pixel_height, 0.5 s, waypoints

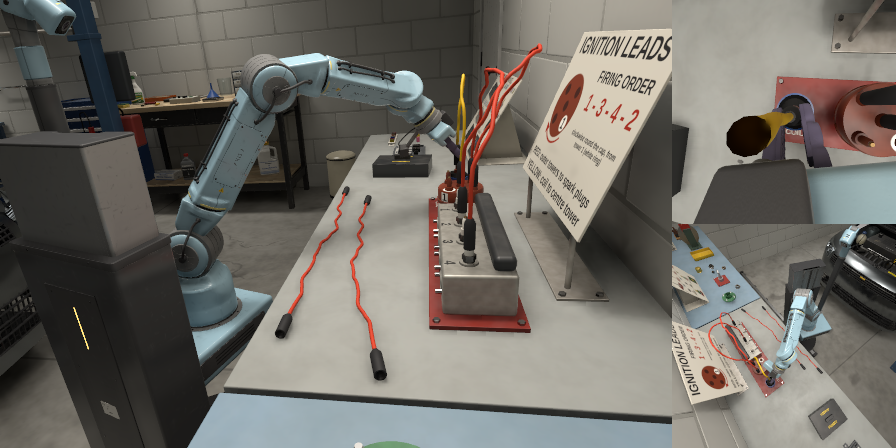R 271 263 1097, 64 77 5, 7 1 -100, 16. Base. Camera 409, -3 37 93, 100 9 0

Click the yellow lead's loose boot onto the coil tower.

R454157126500500500485 B500500500
